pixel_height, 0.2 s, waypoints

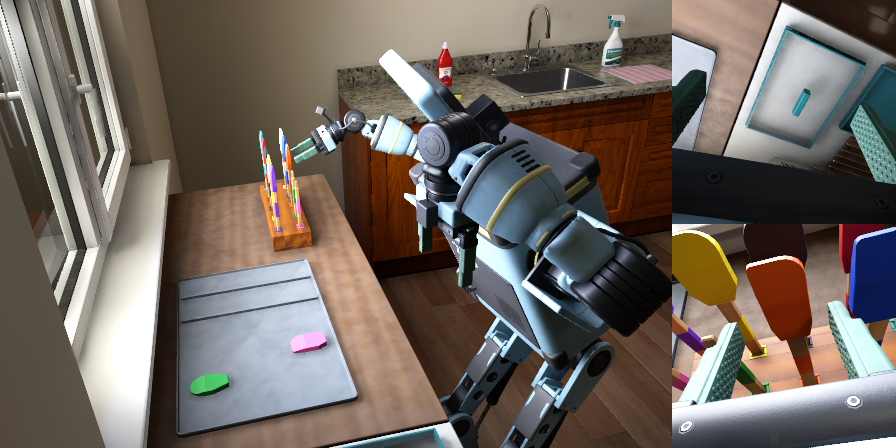R -161 678 1755, -89 41 -19, -20 1 98, 64. L 148 518 831, 0 100 0, 39 0 -92, 110. Base. Camera 903, -3 47 88, 100 6 0

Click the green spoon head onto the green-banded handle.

R302153238499500500500 L444260385500500500500 B500500500
